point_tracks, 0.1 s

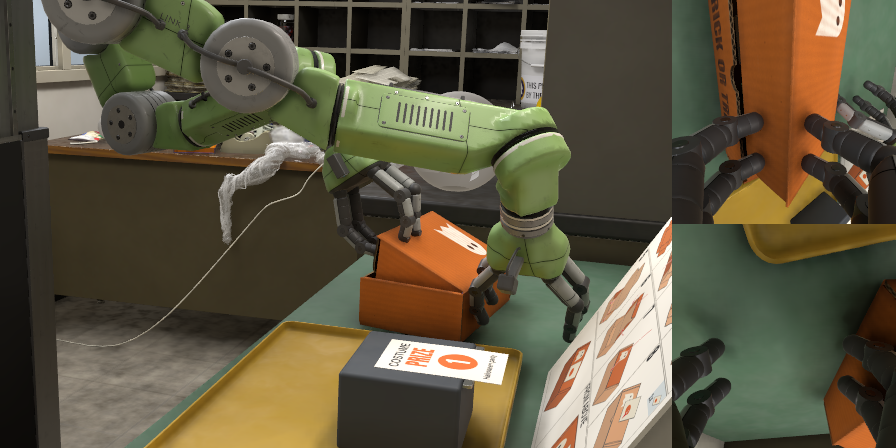R 244 114 1056, 16 77 61, -90 -15 42, 92, tips 18 -54 147, 18 54 147, -18 53 146, -18 -54 147. L 79 20 1130, 48 87 -8, 74 -46 -50, 31, tips 19 23 145, 18 -24 146, -18 -23 145, -18 23 145. Base. Camera 369, 3 -98 -22
0: (526.5, 241.0, 0.982)
1: (573.3, 322.0, 1.032)
2: (484.9, 304.8, 1.079)
3: (0.018, -0.054, 0.147)
4: (0.018, 0.054, 0.147)
5: (-0.018, 0.053, 0.146)
6: (-0.018, -0.054, 0.147)
10: (350.8, 160.5, 1.140)
11: (408.5, 229.0, 1.117)
12: (379.4, 245.8, 1.142)
13: (0.019, 0.023, 0.145)
14: (0.018, -0.024, 0.146)
15: (-0.018, -0.023, 0.145)
16: (-0.018, 0.023, 0.145)
base: (0.000, 0.000, 0.000)

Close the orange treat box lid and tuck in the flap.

0: (526.6, 241.0, 0.982)
1: (573.6, 322.1, 1.032)
2: (484.8, 304.8, 1.079)
5: (-0.018, 0.054, 0.146)
10: (344.9, 168.1, 1.146)
11: (401.0, 236.0, 1.124)
12: (382.3, 248.4, 1.140)
13: (0.019, 0.021, 0.145)
14: (0.018, -0.018, 0.145)
15: (-0.018, -0.019, 0.145)
16: (-0.018, 0.017, 0.144)
